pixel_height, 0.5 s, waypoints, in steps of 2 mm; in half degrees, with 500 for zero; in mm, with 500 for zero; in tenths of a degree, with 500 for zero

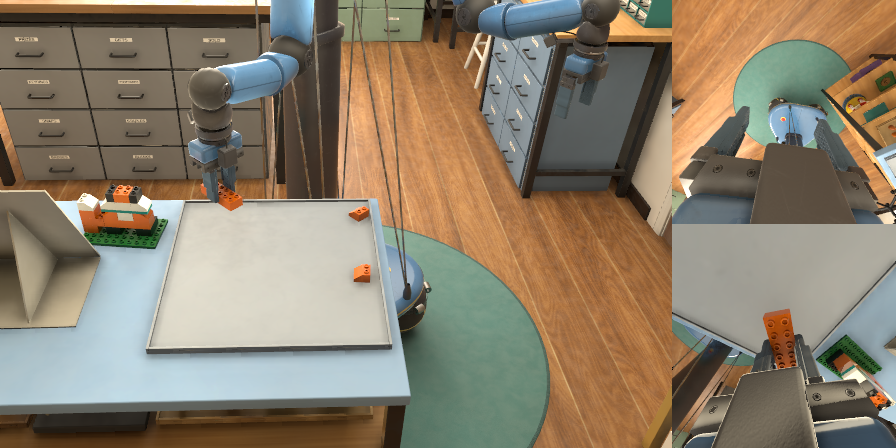R -217 729 1068, 1 100 0, -70 0 -72, 30. L 561 652 1331, 0 100 0, -74 0 -67, 94. Base. Camera 1698, 1 60 80, 100 -2 0

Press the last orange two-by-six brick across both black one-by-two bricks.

R144166513500435501490 L573104523 B500500500
